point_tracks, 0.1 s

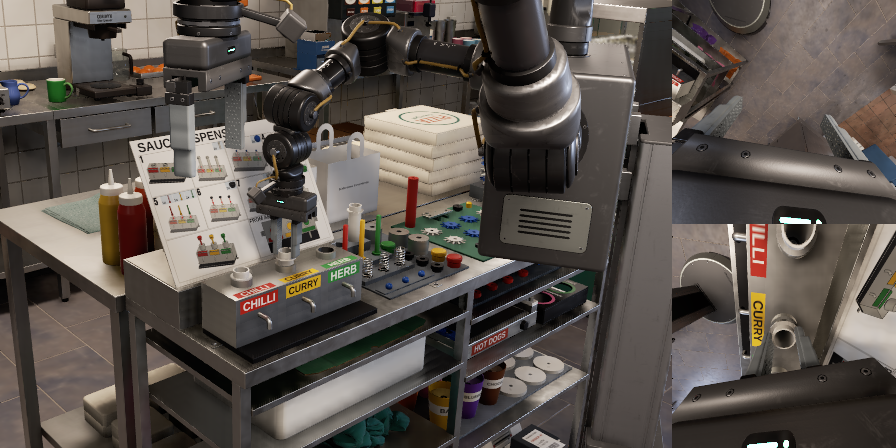R -99 50 1597, -3 94 35, -89 -18 41, 30. L -132 -78 850, -3 94 34, -30 32 -90, 110. Base. Camera 746, 3 -94 -34
0: (285.9, 190.7, 1.555)
1: (296.2, 250.6, 1.586)
2: (274.4, 245.7, 1.607)
10: (208.1, 33.6, 0.808)
11: (181.7, 164.9, 0.791)
12: (235.7, 135.7, 0.908)
base: (0.000, 0.000, 0.000)

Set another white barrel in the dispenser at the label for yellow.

0: (286.1, 195.7, 1.558)
1: (294.9, 255.1, 1.591)
2: (275.7, 250.7, 1.609)
10: (209.0, 33.4, 0.808)
11: (182.4, 164.6, 0.791)
12: (236.4, 135.5, 0.908)
